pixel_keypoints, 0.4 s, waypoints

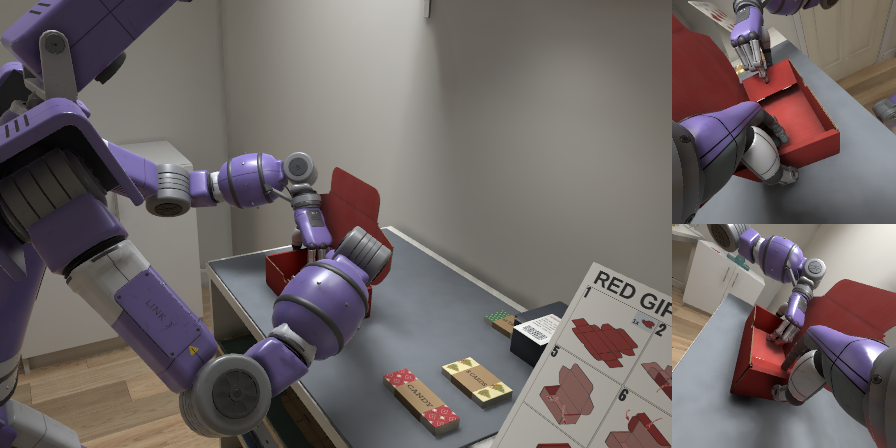R 1 136 1088, -5 78 62, -12 -62 77, 14, tips 15 26 124, 15 68 125, 6 43 72, -10 40 65. L -71 105 1258, -20 92 34, -54 -39 75, 40, tips 15 -17 125, 21 -72 125, 5 -73 124, -12 -69 121. Base. Camera 1411, 2 -93 -37

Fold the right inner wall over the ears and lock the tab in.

R504545502501626503500612497t500506500i501491499m500500499r500500498 L476499502459567500471584505t500497500i500501500m500499501r500500500 B500500500
